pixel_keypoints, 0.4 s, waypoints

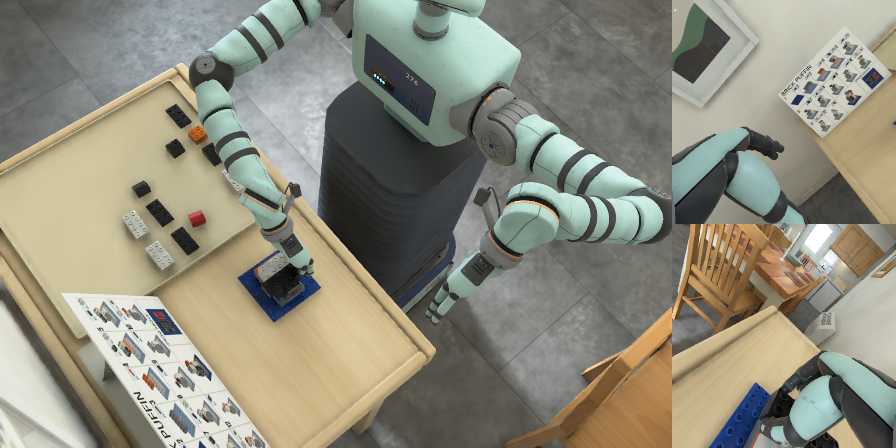R -75 88 1523, -2 41 91, 61 73 -31, 17, tips 12 18 104, 12 57 105, 6 37 52. L 185 113 1158, -7 45 89, 72 -60 36, 81, tips 13 10 103, 18 -89 104, 3 -90 105. Base. Camera 2324, 7 -45 -89

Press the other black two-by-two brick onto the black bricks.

R462531503460557501467568505t501511498i502488497m500500500 L633561500 B500500500
